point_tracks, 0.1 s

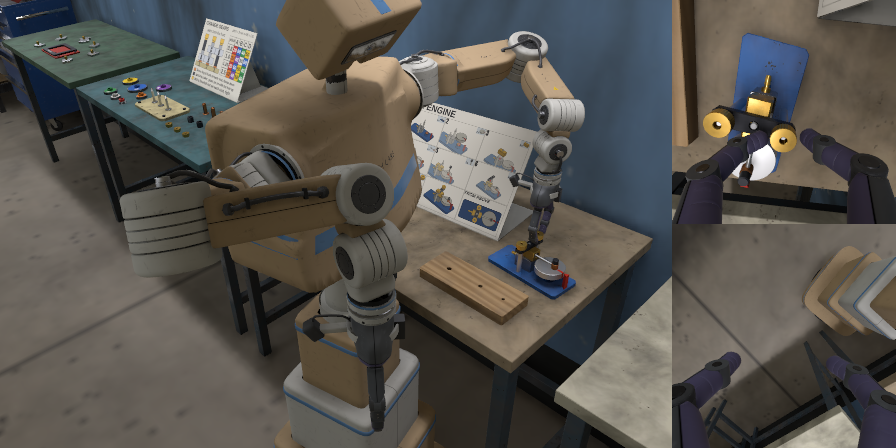R 54 229 803, 6 83 55, -1 -55 83, 80, tips 0 -49 146, 0 48 147. L 492 23 1420, 7 83 55, 61 -47 63, 29, tips 0 23 146, 0 -22 146. Base. Camera 1794, -7 -83 -55
0: (371.6, 325.7, 0.737)
1: (376.6, 420.5, 0.762)
2: (372.0, 362.6, 0.845)
3: (0.000, -0.049, 0.146)
4: (0.000, 0.048, 0.147)
10: (544.2, 189.7, 1.354)
11: (541.9, 227.6, 1.435)
12: (533.9, 237.3, 1.404)
13: (0.000, 0.023, 0.146)
14: (0.000, -0.022, 0.146)
base: (0.000, 0.000, 0.000)

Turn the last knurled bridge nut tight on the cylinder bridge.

0: (371.6, 325.9, 0.737)
1: (376.6, 420.8, 0.761)
2: (372.0, 362.5, 0.845)
10: (544.4, 189.5, 1.353)
11: (536.7, 226.6, 1.440)
12: (539.4, 238.0, 1.400)
14: (0.000, -0.023, 0.146)
